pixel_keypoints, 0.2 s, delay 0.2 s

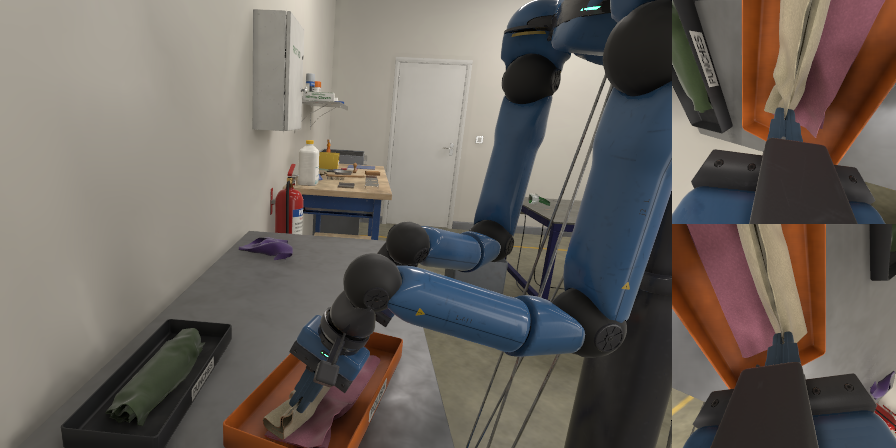R 27 217 819, -44 82 36, -82 -53 22, 3. L -50 259 630, -44 82 37, 82 53 -21, 3. Base. Camera 469, 5 -97 -24

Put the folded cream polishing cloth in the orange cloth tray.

R554613497529689496517676498 L517698495483787497473776495 B500500500
